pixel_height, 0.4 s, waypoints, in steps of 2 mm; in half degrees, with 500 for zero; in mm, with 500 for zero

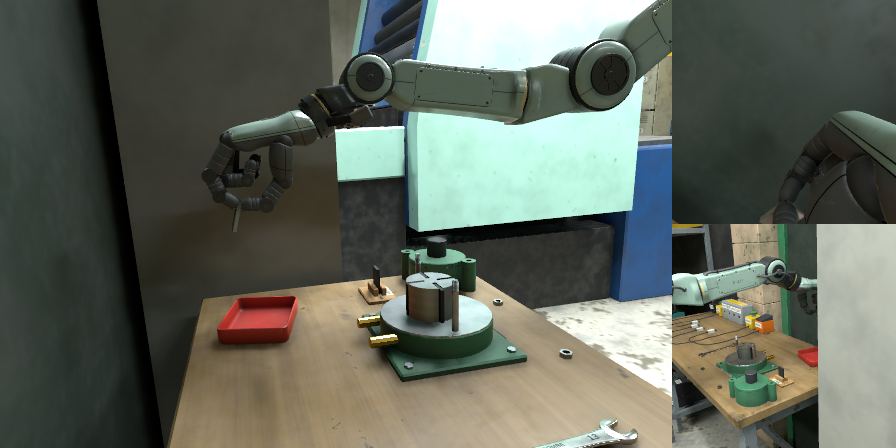R -146 110 629, -36 93 -7, -92 -37 -17, 0, tips 22 45 128, 25 65 130, 8 55 76, -14 51 67. Camera 1110, -1 21 98, 100 5 0

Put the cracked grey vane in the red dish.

R229210500500503502500t501505497i501494497m500499500r500500500
